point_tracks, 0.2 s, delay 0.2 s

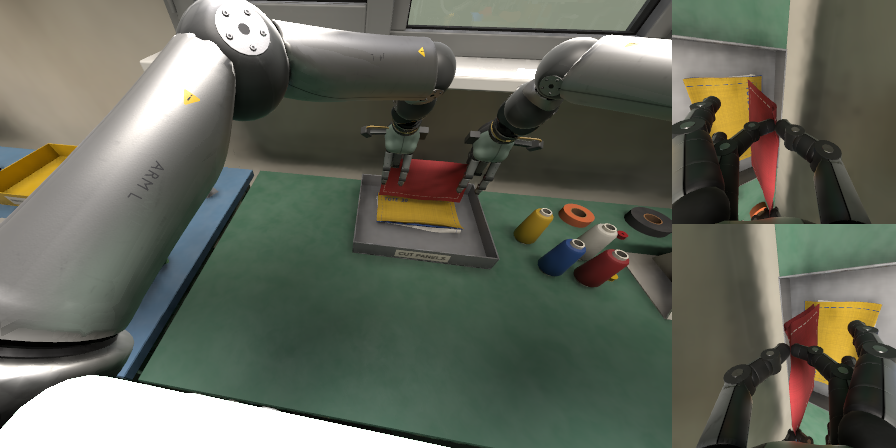R 359 -166 657, 9 17 98, -14 98 -16, 0, tips 0 -2 144, 23 78 145, 0 15 144, -23 78 145. L 163 -192 680, 8 17 98, 13 -98 16, 0, tips 0 -1 143, 23 -77 145, 0 -16 145, -23 -77 145. Base. Camera 1373, 0 -66 -75
0: (494.7, 137.5, 0.539)
1: (470.3, 157.1, 0.658)
2: (469.9, 164.2, 0.655)
3: (0.000, -0.002, 0.144)
4: (0.023, 0.078, 0.145)
5: (0.000, 0.015, 0.144)
6: (-0.023, 0.078, 0.145)
10: (402.3, 129.9, 0.562)
11: (394.5, 150.0, 0.682)
12: (393.9, 156.8, 0.678)
13: (0.000, -0.001, 0.143)
14: (0.023, -0.077, 0.145)
15: (0.000, -0.016, 0.145)
16: (-0.023, -0.077, 0.145)
base: (0.000, 0.000, 0.000)

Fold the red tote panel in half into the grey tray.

0: (487.3, 136.1, 0.572)
1: (465.7, 152.9, 0.692)
2: (465.2, 159.7, 0.690)
3: (0.000, 0.017, 0.132)
5: (0.000, -0.013, 0.130)
10: (400.6, 128.8, 0.596)
11: (393.9, 146.2, 0.716)
12: (393.2, 152.8, 0.713)
13: (0.000, -0.020, 0.131)
15: (0.000, 0.013, 0.130)
16: (-0.023, -0.078, 0.145)
base: (0.000, 0.000, 0.001)
